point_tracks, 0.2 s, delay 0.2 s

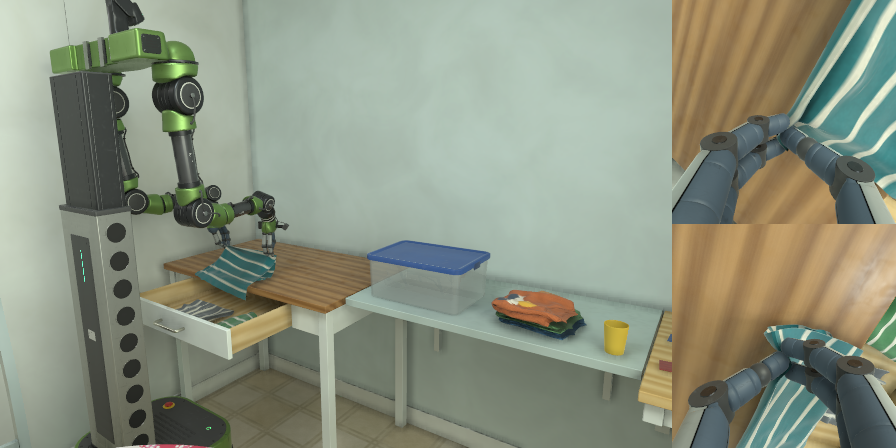R -273 120 2034, 1 98 18, -19 18 -97, 0, tips 0 -4 142, 12 6 146, -12 6 145. L -503 90 2214, 30 81 51, -23 58 -78, 0, tips 0 6 145, 12 -3 147, -12 -4 147. Base. Camera 1400, -2 -98 -20
0: (268.3, 223.4, 2.012)
1: (270.2, 251.2, 2.043)
2: (268.6, 252.3, 2.024)
3: (0.000, -0.004, 0.142)
4: (0.012, 0.006, 0.146)
5: (-0.012, 0.006, 0.145)
10: (212.8, 221.5, 2.152)
11: (223.2, 244.2, 2.206)
12: (225.0, 241.5, 2.221)
13: (0.000, 0.006, 0.145)
14: (0.012, -0.003, 0.147)
15: (-0.012, -0.004, 0.147)
base: (0.000, 0.000, 0.000)

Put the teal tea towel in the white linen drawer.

0: (278.4, 229.9, 2.060)
1: (279.5, 257.1, 2.089)
2: (278.0, 258.1, 2.070)
3: (0.000, 0.013, 0.131)
4: (0.012, -0.011, 0.136)
5: (-0.012, -0.009, 0.137)
10: (223.5, 226.5, 2.203)
11: (231.8, 249.5, 2.252)
12: (233.9, 247.0, 2.268)
13: (0.000, -0.021, 0.129)
14: (0.012, 0.017, 0.135)
15: (-0.012, 0.017, 0.135)
